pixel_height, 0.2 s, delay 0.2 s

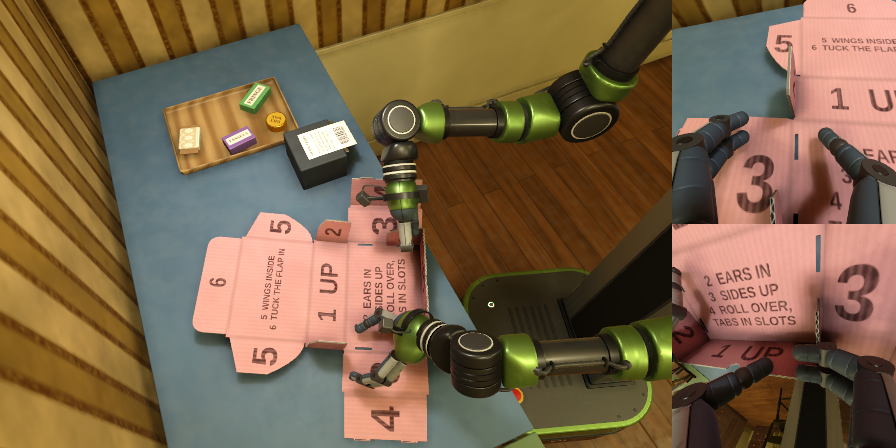R 118 846 467, 18 93 -31, 11 29 95, 19, tips 0 -19 130, 12 17 130, -12 18 130. L 19 886 264, -75 66 -3, 4 9 100, 76, tips 0 47 146, 12 -46 146, -12 -46 147. Base. Camera 921, -3 86 52, 100 3 0

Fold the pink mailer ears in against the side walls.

R408243068498500499507t500500500i500514506m500500500 L360353023500500500501t500500500i500501500m500500500
